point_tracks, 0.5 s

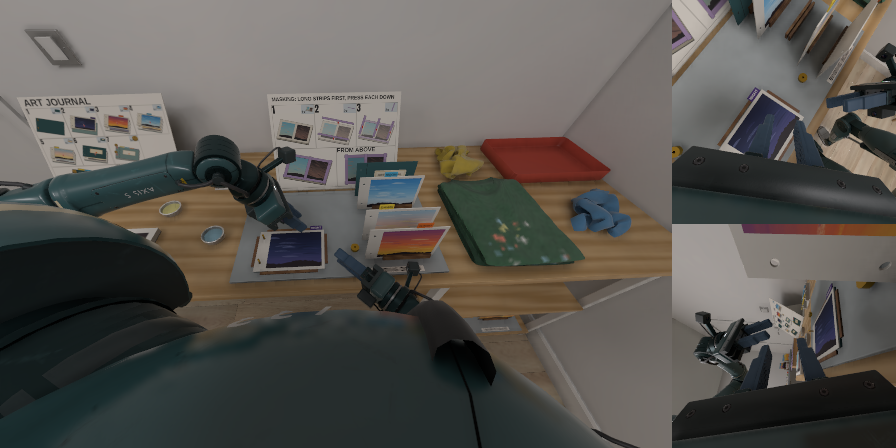R 14 76 502, -75 -55 37, 14 43 89, 36. L -86 -8 505, 44 41 80, 41 69 -59, 28. Base. Head 22 50. Camera 537, 0 -64 -77
0: (385.8, 292.3, 0.457)
1: (339.7, 253.0, 0.477)
2: (342.5, 260.3, 0.527)
10: (259.0, 191.7, 0.410)
11: (300.3, 227.2, 0.491)
12: (293.7, 212.5, 0.520)
base: (0.000, 0.000, 0.000)
head: (0.385, 0.872)

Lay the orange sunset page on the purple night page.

0: (398.8, 290.8, 0.450)
1: (353.2, 253.5, 0.428)
2: (350.2, 253.4, 0.484)
10: (298.6, 177.0, 0.398)
11: (333.4, 222.9, 0.466)
12: (331.2, 206.3, 0.497)
head: (0.384, 0.871)
